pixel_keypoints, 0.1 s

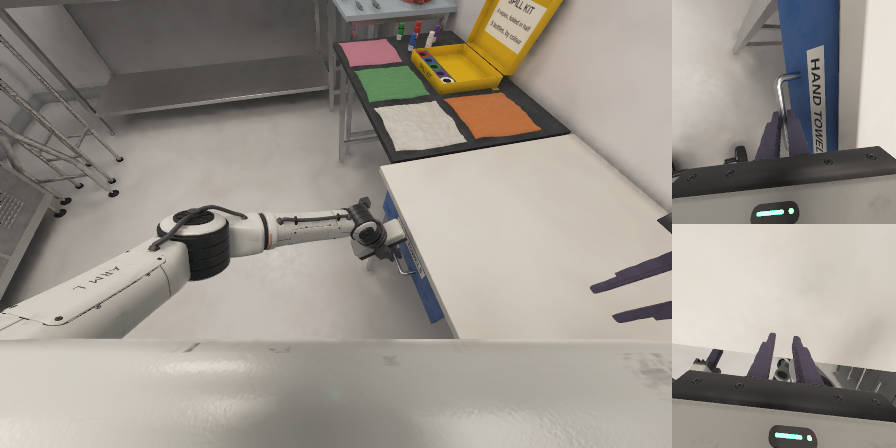R 396 108 341, 0 54 84, 22 82 -52, 30. L 174 93 717, 48 38 79, 84 -44 -31, 12. Base. Head 0 57. Camera 1346, 0 -54 -84

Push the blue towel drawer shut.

R879564499 L544526500565540496549550504
